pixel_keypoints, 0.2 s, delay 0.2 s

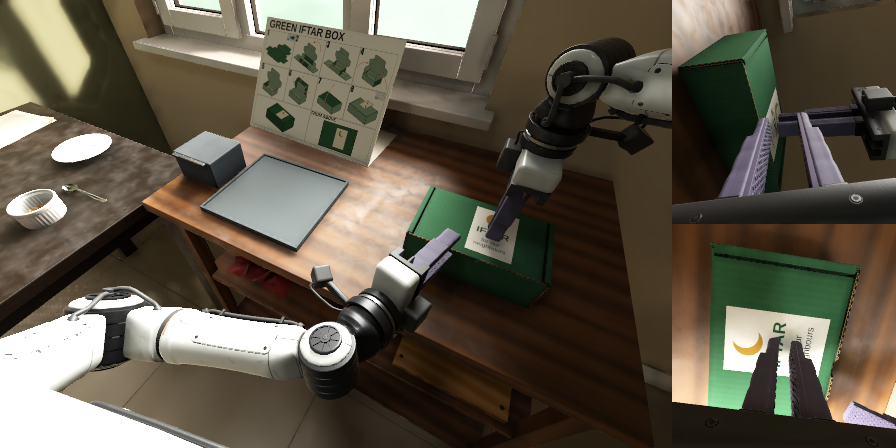R 279 9 519, 0 68 73, -48 64 -59, 12. L 174 36 473, 70 -43 57, 7 -75 -66, 30. Base. Head 17 47. Camera 479, 0 -68 -73

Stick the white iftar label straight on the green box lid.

R691426476659501480656520478 L509568561576507503569539508 B500500500
